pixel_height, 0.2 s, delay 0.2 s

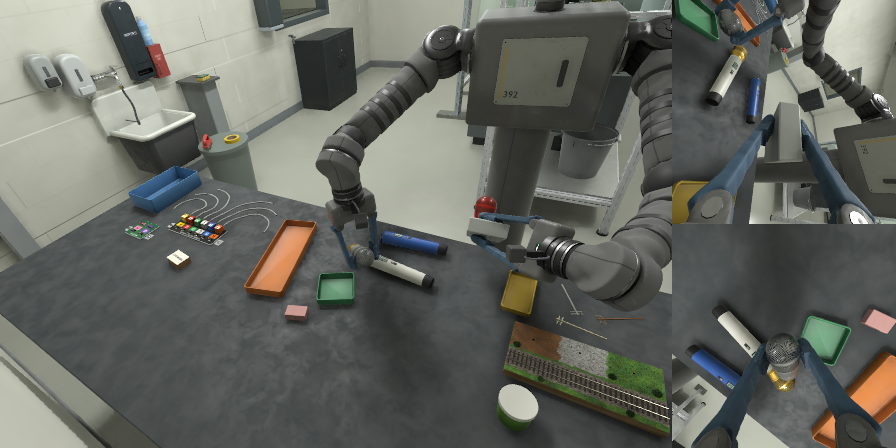R 1 565 619, 11 99 -7, -92 8 -39, 42. L 254 475 575, -41 29 86, 38 -81 45, 30. Camera 661, -7 60 80, 99 11 0

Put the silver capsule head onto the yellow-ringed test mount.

R382241129483464490490 L484228187501500500490
